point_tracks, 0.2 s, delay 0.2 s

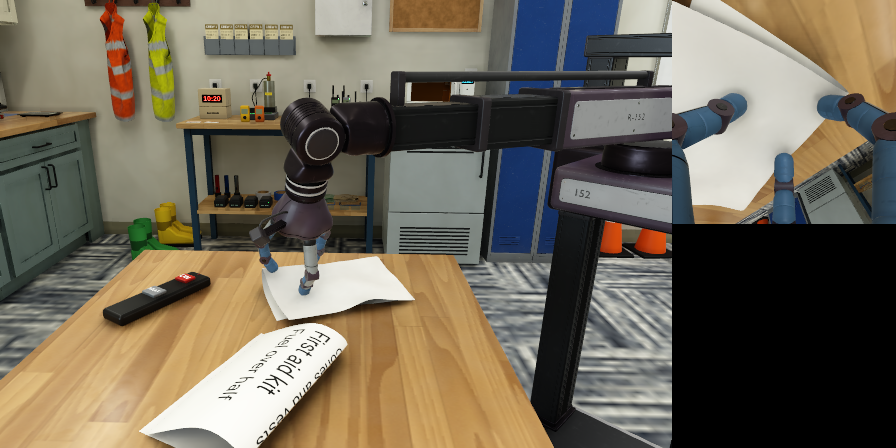R -64 73 800, -13 80 59, -36 -60 72, 62, tips 0 -41 147, 33 19 147, -33 19 147. Camera 1260, 1 -95 -31
0: (302.4, 208.0, 0.729)
1: (303.3, 285.7, 0.770)
2: (288.2, 252.2, 0.829)
3: (0.000, -0.041, 0.147)
4: (0.033, 0.019, 0.147)
5: (-0.033, 0.019, 0.147)

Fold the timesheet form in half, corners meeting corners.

0: (294.4, 205.8, 0.760)
1: (299.8, 285.5, 0.780)
2: (286.5, 259.1, 0.848)
5: (-0.033, 0.018, 0.147)
